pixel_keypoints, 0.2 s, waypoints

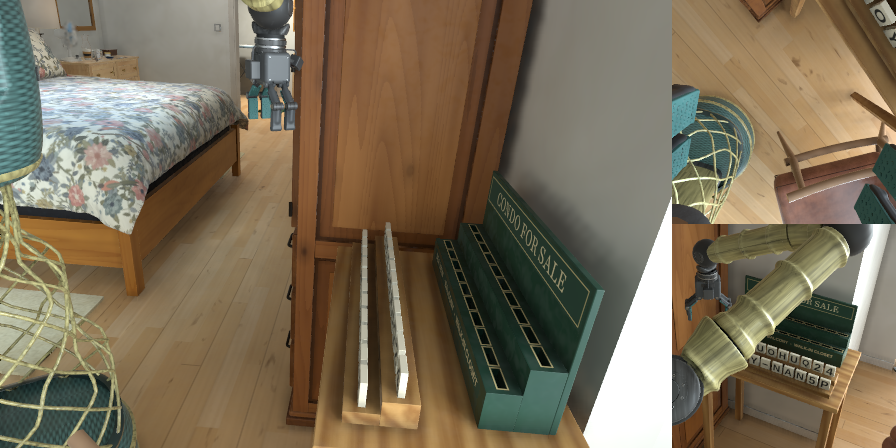R -141 -214 988, -6 91 40, 51 37 -77, 112. Base. Camera 581, 6 -91 -40

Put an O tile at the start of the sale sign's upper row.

R434262500422341500447360499 B561498451
